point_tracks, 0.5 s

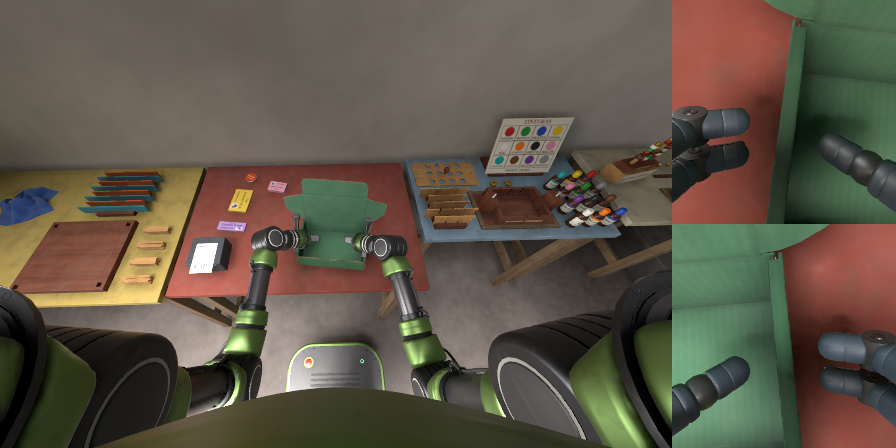R 109 60 922, 11 -1 99, 99 6 -11, 40, tips 0 -29 129, 12 28 130, -12 29 130. L -132 45 932, -3 -3 100, 100 7 3, 40, tips 0 29 129, 12 -28 131, -12 -28 130. Base. Camera 881, 0 -52 -85
0: (363.9, 241.6, 0.803)
1: (355.8, 238.2, 0.926)
2: (371.8, 239.3, 0.919)
3: (0.000, -0.029, 0.129)
4: (0.012, 0.028, 0.130)
5: (-0.012, 0.029, 0.130)
10: (296.2, 237.8, 0.812)
11: (308.3, 235.4, 0.933)
12: (292.5, 234.3, 0.931)
13: (0.000, 0.029, 0.129)
14: (0.012, -0.028, 0.131)
15: (-0.012, -0.028, 0.130)
base: (0.000, 0.000, 0.000)

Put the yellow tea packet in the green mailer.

0: (365.8, 231.4, 0.767)
1: (356.0, 232.7, 0.889)
2: (374.4, 233.8, 0.882)
3: (0.000, -0.033, 0.129)
4: (0.012, 0.031, 0.130)
5: (-0.012, 0.031, 0.130)
10: (294.6, 227.2, 0.776)
11: (308.2, 229.9, 0.896)
12: (289.9, 228.5, 0.895)
13: (0.000, 0.033, 0.129)
14: (0.012, -0.032, 0.131)
15: (-0.012, -0.032, 0.131)
